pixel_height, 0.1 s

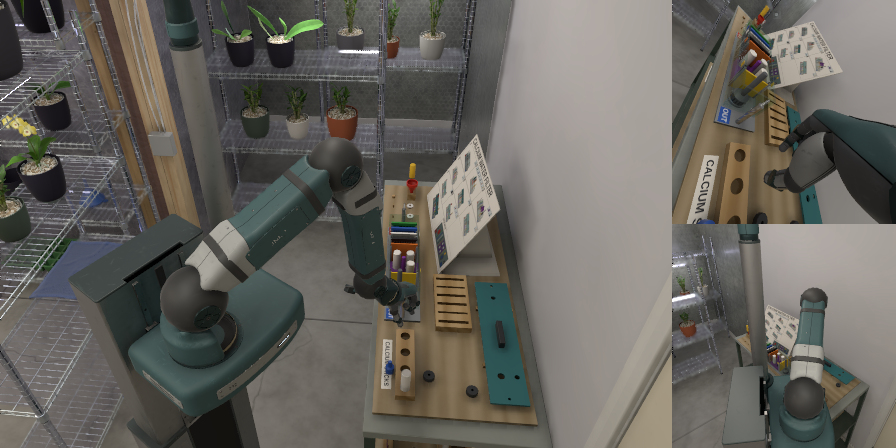R 149 1087 948, 17 98 -10, 66 -4 75, 21, tips 15 21 125, 16 72 126, 6 43 74. Base. Camera 1236, -2 63 77, 100 3 0

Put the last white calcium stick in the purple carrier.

R408334140496505497499t500500500i500500500m500500500 B500500500
